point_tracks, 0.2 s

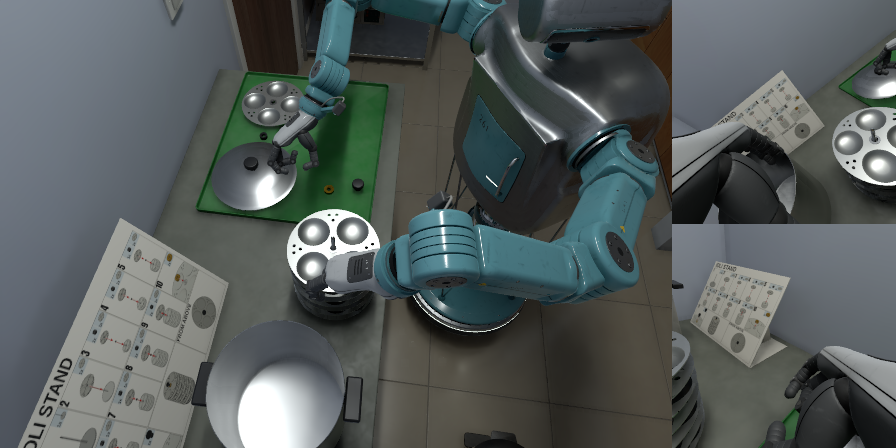R -89 -114 1032, 13 89 44, -98 19 -9, 18, tips 17 24 106, 17 70 108, 6 43 74. L 35 97 665, 14 44 89, 99 2 -17, 96, tips 15 12 123, 21 -106 124, 4 -106 125. Base. Camera 989, -2 -52 -86
0: (286.2, 120.2, 0.978)
1: (303.9, 171.1, 1.033)
2: (287.2, 174.1, 1.030)
3: (0.017, 0.024, 0.106)
4: (0.017, 0.070, 0.108)
5: (0.006, 0.043, 0.074)
10: (350.0, 258.9, 0.559)
11: (399.3, 291.5, 0.655)
12: (320.1, 287.7, 0.675)
13: (0.015, 0.012, 0.123)
14: (0.021, -0.106, 0.124)
15: (0.004, -0.106, 0.125)
base: (0.000, 0.000, 0.000)

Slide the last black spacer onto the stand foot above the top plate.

0: (281.4, 108.8, 1.019)
1: (297.2, 159.0, 1.073)
2: (280.9, 161.1, 1.070)
5: (0.006, 0.044, 0.074)
10: (350.1, 258.8, 0.559)
11: (399.4, 291.4, 0.656)
12: (320.1, 287.6, 0.675)
